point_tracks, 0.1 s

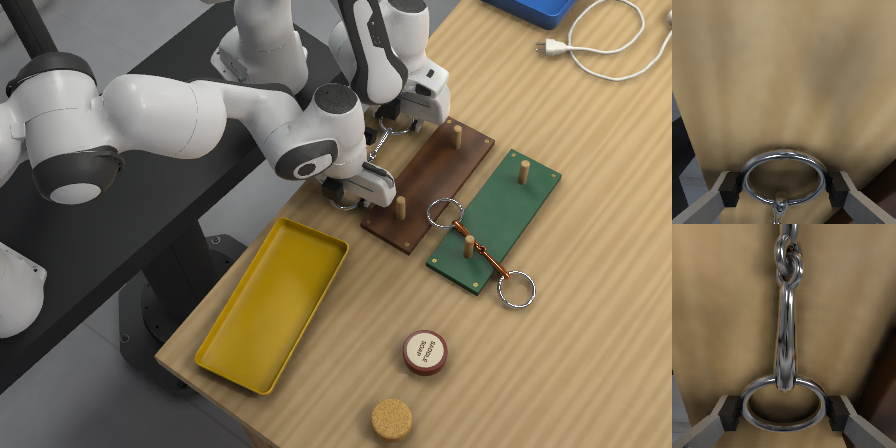R 19 -61 1666, 7 51 86, 86 40 -31, 69. L 121 -210 1743, -1 63 78, 89 35 -28, 69. Camera 1418, -7 -50 -86
0: (341.0, 154.3, 1.563)
1: (325.0, 181.7, 1.680)
2: (365.7, 200.0, 1.652)
10: (399.9, 71.2, 1.650)
11: (416.6, 124.5, 1.731)
12: (375.6, 110.3, 1.756)

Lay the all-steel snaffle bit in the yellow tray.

0: (338.7, 150.7, 1.544)
1: (324.9, 179.7, 1.659)
2: (361.5, 196.1, 1.634)
10: (396.5, 69.3, 1.628)
11: (411.3, 122.9, 1.709)
12: (374.5, 110.1, 1.732)
